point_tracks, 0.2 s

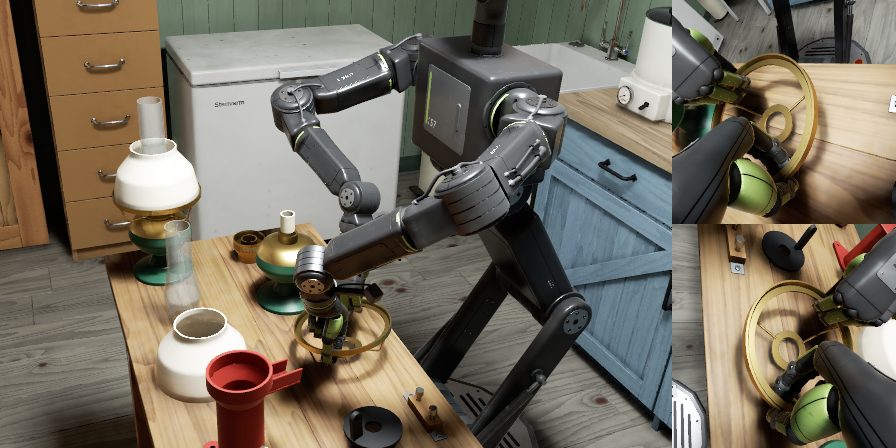R 41 164 1540, 7 74 67, -31 66 -68, 8, tips 15 31 125, 23 53 125, 6 55 125, -10 40 65, -22 39 59. L -12 245 1397, -12 96 24, -30 20 -93, 0, tips 15 -39 123, 23 -51 124, 6 -48 123, -10 -40 62, -21 -39 56. Base. Camera 939, 4 -88 -48
0: (351.9, 262.3, 1.460)
1: (357.2, 298.6, 1.550)
2: (353.2, 308.6, 1.531)
3: (0.015, 0.031, 0.125)
4: (0.023, 0.053, 0.125)
5: (0.006, 0.055, 0.125)
6: (-0.010, 0.040, 0.065)
7: (-0.022, 0.039, 0.059)
10: (336.0, 294.7, 1.368)
11: (326.6, 357.8, 1.388)
12: (330.0, 353.9, 1.406)
13: (0.015, -0.039, 0.123)
14: (0.023, -0.051, 0.124)
15: (0.006, -0.048, 0.123)
16: (-0.010, -0.040, 0.062)
17: (-0.021, -0.039, 0.056)
base: (0.000, 0.000, 0.000)

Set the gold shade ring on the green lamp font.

0: (352.3, 249.5, 1.445)
1: (357.1, 288.3, 1.533)
2: (354.2, 295.5, 1.519)
3: (0.016, 0.045, 0.121)
4: (0.023, 0.049, 0.124)
5: (0.006, 0.050, 0.123)
6: (-0.010, 0.040, 0.063)
7: (-0.020, 0.039, 0.056)
10: (336.5, 281.1, 1.354)
11: (327.0, 345.0, 1.374)
12: (330.5, 341.2, 1.392)
13: (0.016, -0.047, 0.121)
14: (0.022, -0.048, 0.123)
15: (0.006, -0.045, 0.122)
16: (-0.010, -0.040, 0.059)
17: (-0.021, -0.040, 0.054)
